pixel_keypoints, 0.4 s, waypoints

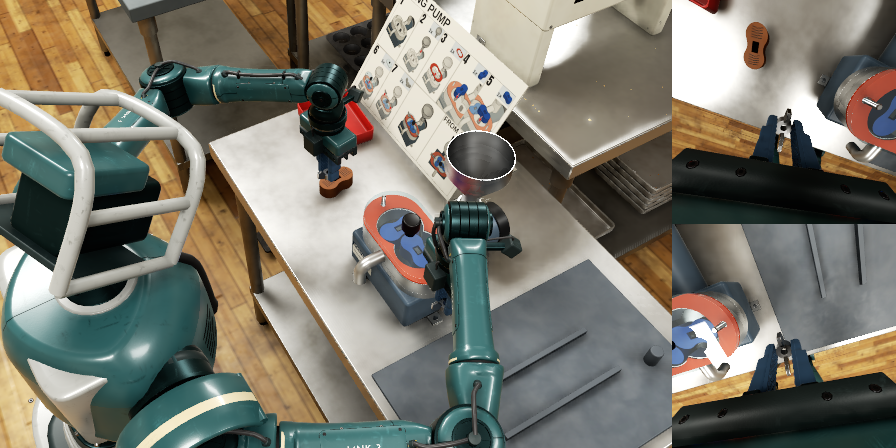R 181 126 1148, 0 61 79, 40 72 -56, 19. L -14 -103 1348, 0 62 78, 64 60 -48, 19. Base. Camera 1172, 0 -62 -79

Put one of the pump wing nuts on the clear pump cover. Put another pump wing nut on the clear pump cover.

R615480541602535536610557539 L532354465536431468524416466 B500500500
